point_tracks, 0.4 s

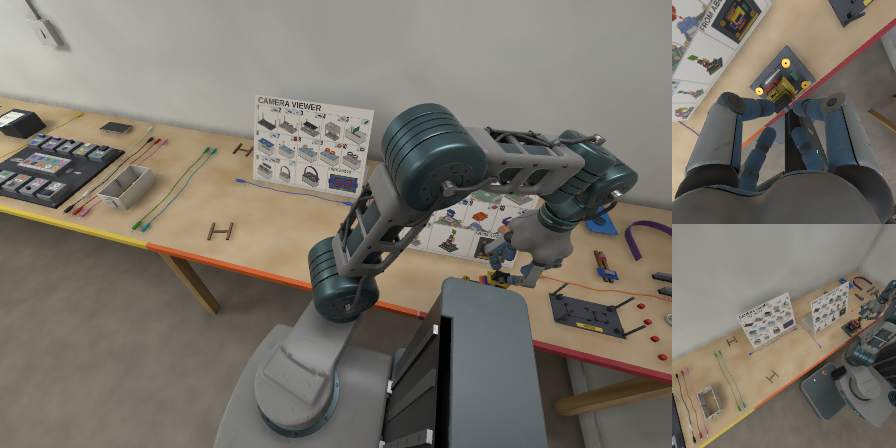R 387 93 632, 1 63 78, -23 76 -61, 39, tips 0 -29 157, 29 0 158, 0 29 157, -29 0 158. Base. Head -74 50. Camera 750, 0 -64 -77
0: (541.3, 232.5, 0.539)
1: (509.5, 254.3, 0.650)
2: (513.5, 277.3, 0.614)
3: (0.000, -0.029, 0.157)
4: (0.029, 0.000, 0.158)
5: (0.000, 0.029, 0.157)
6: (-0.029, 0.000, 0.158)
base: (0.000, 0.000, 0.000)
head: (-1.299, 0.878)

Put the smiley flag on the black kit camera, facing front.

0: (542.2, 231.3, 0.535)
1: (509.7, 251.9, 0.649)
2: (514.3, 278.2, 0.608)
3: (0.000, -0.035, 0.158)
4: (0.035, 0.000, 0.158)
5: (0.000, 0.036, 0.158)
6: (-0.035, 0.000, 0.158)
